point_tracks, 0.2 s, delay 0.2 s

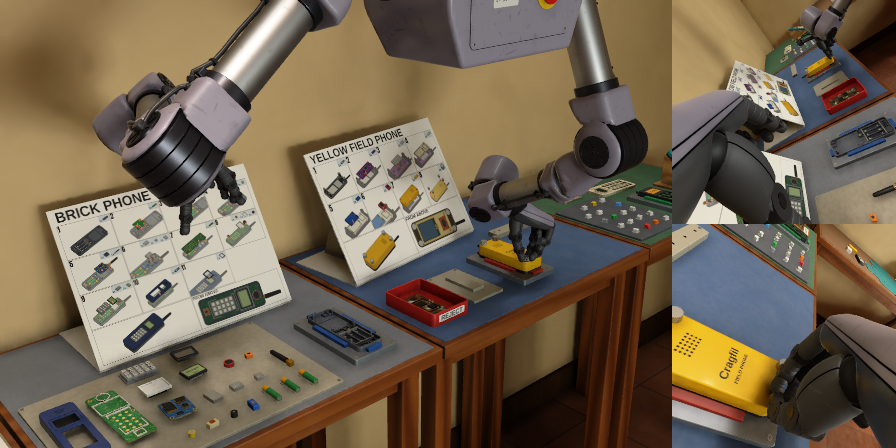R 406 64 1764, 2 93 37, 88 -20 43, 5, tips 14 35 124, 21 58 125, 5 54 124, -12 42 56, -28 39 51. L -209 -19 1387, 16 88 45, -64 44 -63, 96, tips 15 12 123, 26 -105 124, 5 -106 125, -16 -106 122, -40 -102 103. Base. Camera 767, -3 -93 -36
0: (529.0, 200.3, 1.720)
1: (520.7, 254.5, 1.759)
2: (530.1, 251.9, 1.770)
3: (0.014, 0.035, 0.124)
4: (0.021, 0.058, 0.125)
5: (0.005, 0.054, 0.124)
6: (-0.012, 0.042, 0.056)
7: (-0.028, 0.039, 0.051)
10: (192.9, 145.6, 1.332)
11: (184.1, 226.9, 1.350)
12: (235.0, 196.7, 1.423)
13: (0.015, 0.012, 0.123)
14: (0.026, -0.105, 0.124)
15: (0.005, -0.106, 0.125)
16: (-0.016, -0.106, 0.122)
17: (-0.040, -0.102, 0.103)
base: (0.000, 0.000, 0.000)

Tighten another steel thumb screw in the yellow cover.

0: (528.9, 200.1, 1.721)
1: (520.8, 252.4, 1.769)
2: (530.3, 253.7, 1.761)
3: (0.016, 0.046, 0.121)
4: (0.021, 0.052, 0.123)
5: (0.005, 0.051, 0.123)
6: (-0.011, 0.041, 0.057)
7: (-0.027, 0.039, 0.051)
10: (193.2, 145.5, 1.333)
11: (184.5, 226.8, 1.351)
12: (235.3, 196.5, 1.424)
